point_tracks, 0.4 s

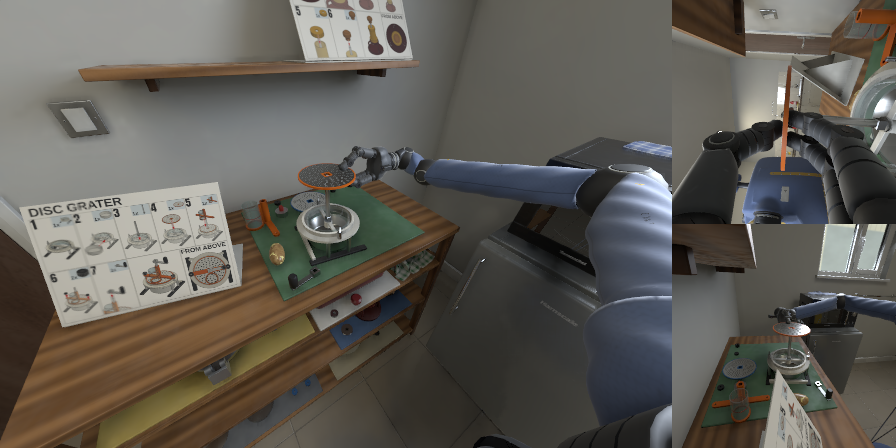R 24 -166 689, -85 26 -45, -6 81 58, 0, tips 0 -10 174, 15 10 176, -15 10 176. Base. Camera 543, 0 -79 -61
0: (373.1, 163.3, 0.743)
1: (343.1, 165.8, 0.683)
2: (342.6, 172.0, 0.694)
3: (0.000, -0.010, 0.174)
4: (0.015, 0.010, 0.176)
5: (-0.015, 0.010, 0.176)
base: (0.000, 0.000, 0.000)

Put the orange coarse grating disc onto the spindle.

0: (372.0, 176.5, 0.772)
1: (343.1, 179.7, 0.712)
2: (342.6, 185.5, 0.724)
3: (0.000, 0.008, 0.164)
4: (0.015, -0.001, 0.172)
5: (-0.015, -0.002, 0.171)
